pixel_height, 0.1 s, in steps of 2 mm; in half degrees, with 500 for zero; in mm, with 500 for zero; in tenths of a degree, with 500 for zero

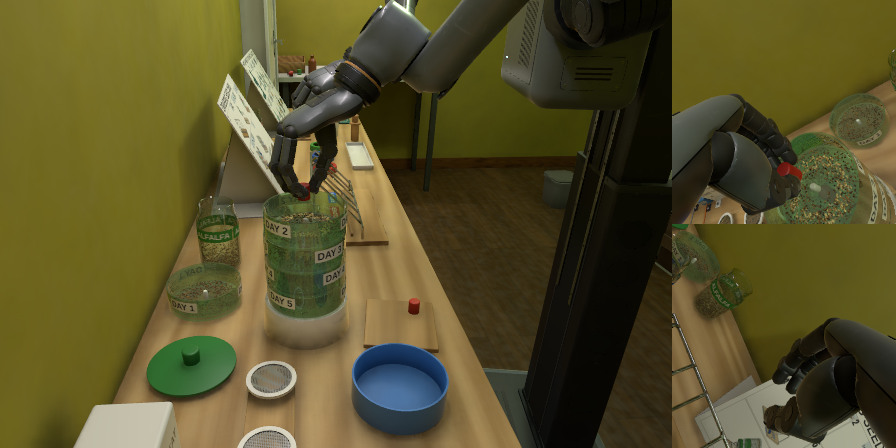R -43 247 1032, -32 93 20, -83 -18 -53, 23, tips 17 27 124, 25 66 125, 6 67 125, -14 67 121. L -41 238 632, -4 100 -7, 95 6 29, 10, tips 17 -34 123, 25 -60 125, 6 -61 124, -13 -56 121. Base. Camera 1273, 0 43 90, 100 -1 0

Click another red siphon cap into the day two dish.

R314120513500500500499t500500500i500500500m500500500r500500500 L304184517500500500490t502493498i500505498m500503499r500500500 B500500500
